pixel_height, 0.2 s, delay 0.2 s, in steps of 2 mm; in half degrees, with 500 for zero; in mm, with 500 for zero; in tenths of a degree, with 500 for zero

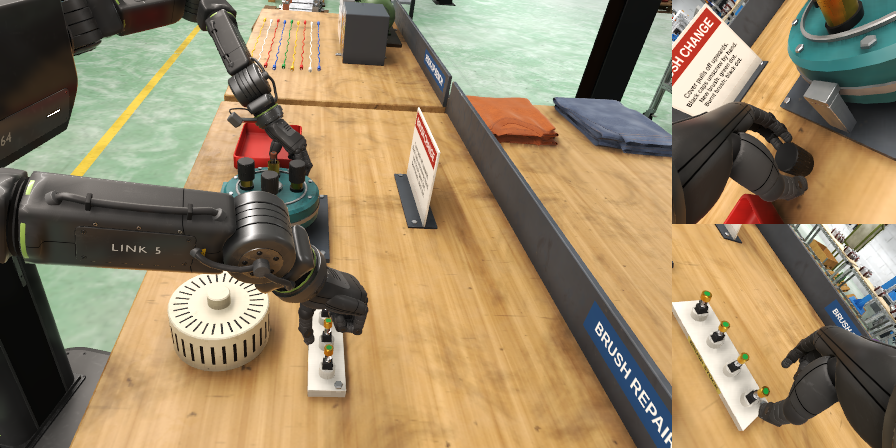R 27 461 441, 0 100 0, 91 0 42, 30, tips 13 10 105, 12 69 105, 5 37 62, -9 33 56, -18 33 50. L -68 527 959, 0 100 0, -93 0 36, 40, tips 13 -13 104, 20 -65 105, 5 -65 105, -8 -34 52, -18 -34 48. Base. Camera 1435, 4 56 83, 100 -7 0

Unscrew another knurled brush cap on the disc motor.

R331329487500500500501t500500500i500501500m500500500r500500500l500500500 L287144489500539500501t500500500i500500500m500501500r500500503l501500501 B500500500
